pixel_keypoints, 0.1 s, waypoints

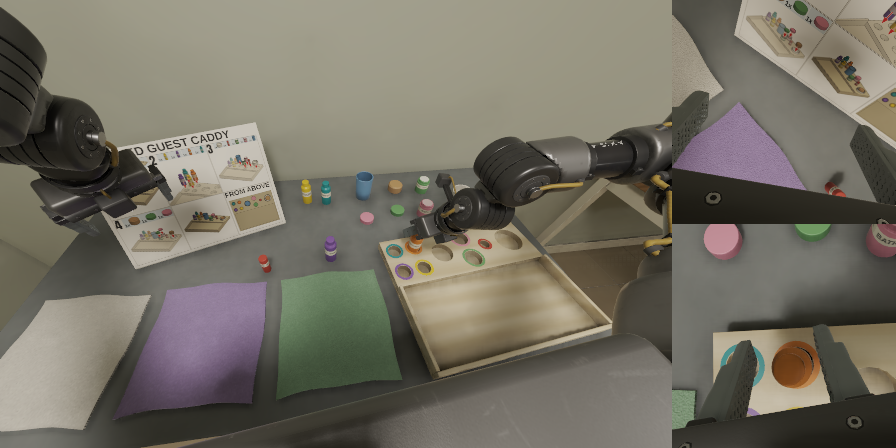R 210 14 600, -20 19 96, 93 -27 24, 45. L -365 -25 409, -35 32 88, 69 -54 48, 110. Base. Head -11 49. Camera 555, 0 -66 -75

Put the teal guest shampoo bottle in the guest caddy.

R607477476566501480587490481 L256426501333452500252508501 B500500500 E502500
